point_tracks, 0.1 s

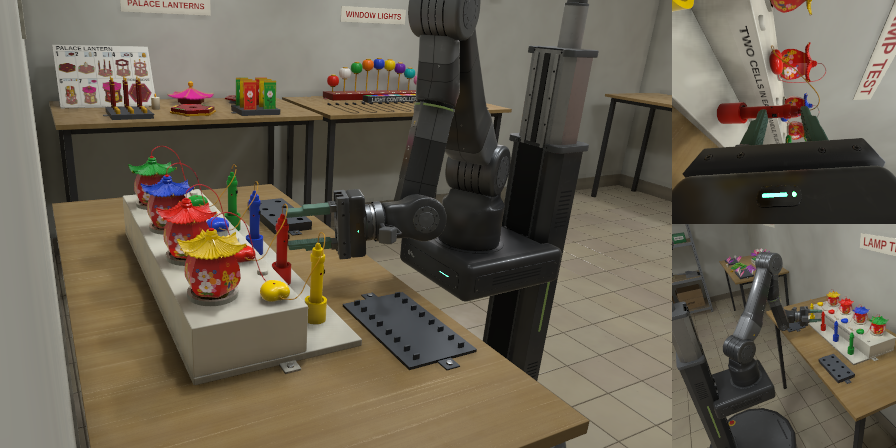R -72 9 984, -99 9 -13, -4 -93 -36, 48. Base. Camera 460, 5 -94 -34
0: (362.0, 221.6, 0.999)
1: (294.3, 246.3, 0.996)
2: (291.6, 209.4, 0.972)
base: (0.000, 0.000, 0.000)

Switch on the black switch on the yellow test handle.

0: (365.7, 221.6, 1.000)
1: (298.0, 246.3, 0.997)
2: (295.4, 209.4, 0.973)
